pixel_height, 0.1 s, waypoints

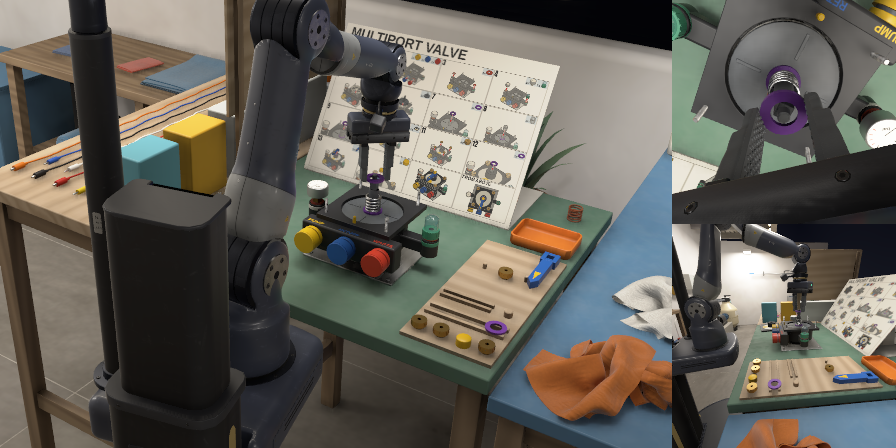R 104 699 1494, 0 100 0, -98 0 -21, 35. Base. Camera 870, 2 48 88, 100 -4 0

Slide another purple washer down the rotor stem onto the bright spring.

R373184148501501500496 B500500500
